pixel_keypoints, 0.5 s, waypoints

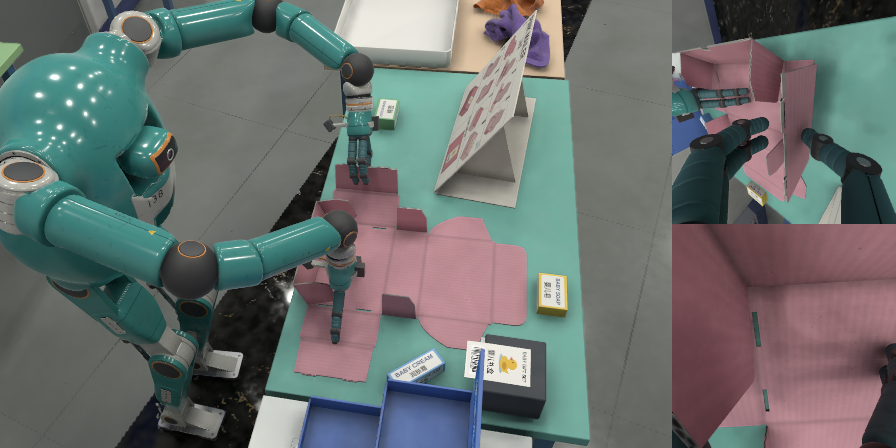R 19 163 1384, 6 65 75, 19 -75 63, 126, tips 0 -102 125, 12 102 129, -12 102 129. L 62 -110 1481, 6 97 25, 27 -25 93, 35, tips 0 27 146, 12 -24 146, -12 -25 147. Base. Camera 1139, -6 -66 -75

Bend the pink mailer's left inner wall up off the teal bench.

R505569513501664508513583511t500511509i500489508m500488508 L526333508531410505526415509t500498500i500500500m500499499 B500500500
